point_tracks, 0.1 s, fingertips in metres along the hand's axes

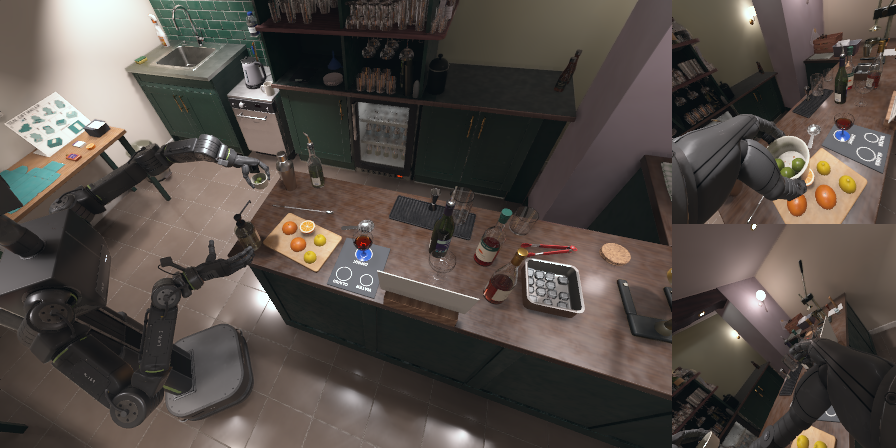R -295 58 884, 28 -71 64, 96 15 -24, 81, tips 13 -23 96, 17 101 97, 3 102 98, -11 102 95, -23 96 79. L -270 -152 1115, 34 80 50, -77 54 -33, 46, tips 14 -10 104, 20 -69 105, 5 -69 105, -9 -36 47, -18 -35 43. Base. Camera 1141, -10 -61 -79
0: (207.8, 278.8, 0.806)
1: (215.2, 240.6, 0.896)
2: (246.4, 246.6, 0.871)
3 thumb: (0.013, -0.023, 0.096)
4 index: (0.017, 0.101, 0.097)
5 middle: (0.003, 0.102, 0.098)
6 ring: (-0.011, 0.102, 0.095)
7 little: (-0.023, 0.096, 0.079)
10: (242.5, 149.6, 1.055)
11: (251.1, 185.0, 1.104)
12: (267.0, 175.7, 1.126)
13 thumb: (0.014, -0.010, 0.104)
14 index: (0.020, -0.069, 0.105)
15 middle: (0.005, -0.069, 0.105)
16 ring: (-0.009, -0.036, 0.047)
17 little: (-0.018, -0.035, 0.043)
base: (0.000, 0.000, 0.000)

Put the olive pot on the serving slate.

0: (207.9, 278.6, 0.807)
1: (215.3, 240.5, 0.896)
2: (246.5, 246.4, 0.872)
3 thumb: (0.013, -0.024, 0.096)
4 index: (0.017, 0.102, 0.096)
7 little: (-0.024, 0.098, 0.076)
10: (242.6, 149.5, 1.055)
11: (253.0, 183.8, 1.107)
12: (265.3, 176.7, 1.124)
13 thumb: (0.014, -0.023, 0.103)
14 index: (0.020, -0.062, 0.105)
15 middle: (0.005, -0.063, 0.104)
base: (0.021, -0.054, 0.064)
